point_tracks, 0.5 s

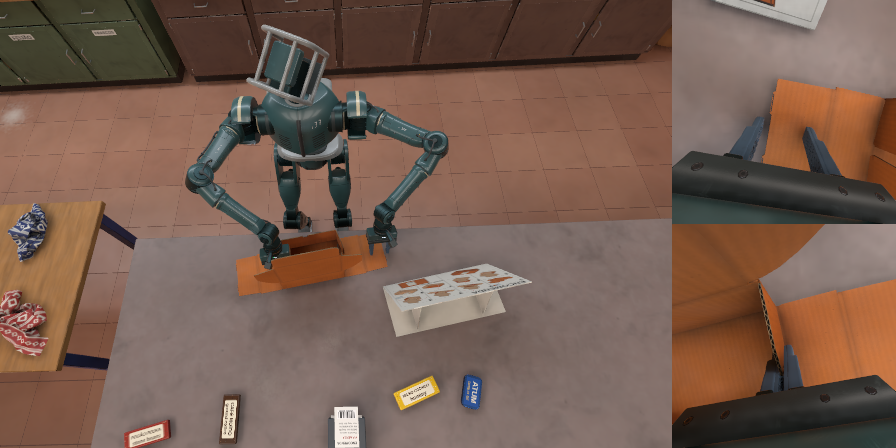R -218 183 1457, 10 71 70, -98 17 -3, 3. L 174 107 1481, 0 70 72, -99 11 -11, 55. Base. Camera 1414, -4 -42 -91
0: (273.1, 249.2, 1.373)
1: (282.7, 268.8, 1.457)
2: (277.0, 269.8, 1.457)
10: (381.1, 229.3, 1.394)
11: (369.2, 250.9, 1.476)
12: (387.4, 248.7, 1.485)
base: (0.000, 0.000, 0.000)

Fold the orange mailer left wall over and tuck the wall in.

0: (273.5, 250.0, 1.388)
1: (282.8, 270.1, 1.469)
2: (277.8, 271.0, 1.469)
10: (374.1, 227.3, 1.357)
11: (363.9, 249.6, 1.439)
12: (379.6, 247.1, 1.448)
